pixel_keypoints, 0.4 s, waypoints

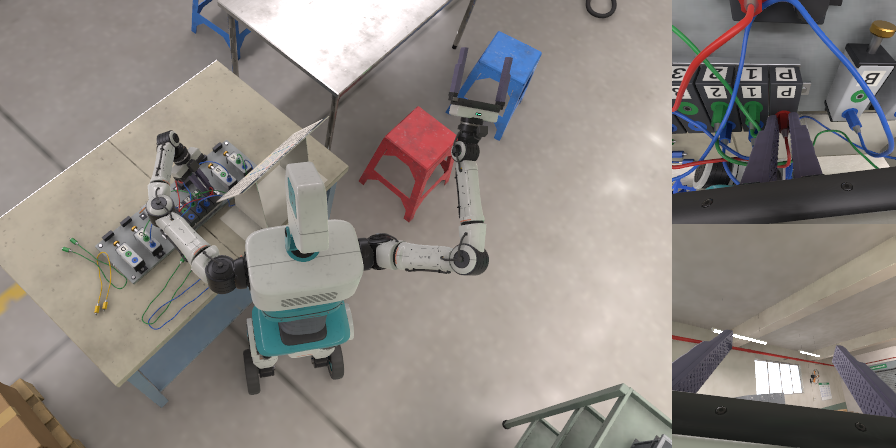R 405 -450 1526, 17 -96 -22, 94 9 33, 128. L -482 -127 2137, 38 62 68, 50 -76 42, 14. Base. Camera 1995, 10 -43 -90

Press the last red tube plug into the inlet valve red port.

R638317500624242500671258500 L354416500376441501369455498 B500500500
